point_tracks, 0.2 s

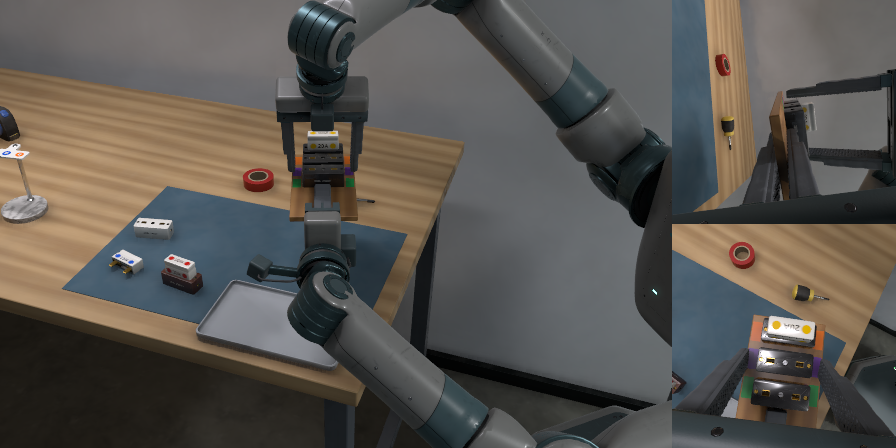R -21 -98 1128, -1 55 84, 100 -1 2, 87. L -20 -42 1090, -2 -56 83, 0 -83 -56, 9. Camera 761, 0 -82 -57
0: (321.5, 109.0, 1.028)
1: (288.0, 161.1, 1.127)
2: (355.6, 160.7, 1.129)
10: (321.9, 241.6, 0.990)
11: (321.6, 187.7, 1.082)
12: (321.8, 203.7, 1.098)

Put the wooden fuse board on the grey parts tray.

0: (321.9, 109.0, 1.028)
1: (301.1, 161.0, 1.128)
2: (343.3, 160.8, 1.129)
10: (322.0, 241.6, 0.991)
11: (321.7, 189.5, 1.084)
12: (321.8, 200.6, 1.095)
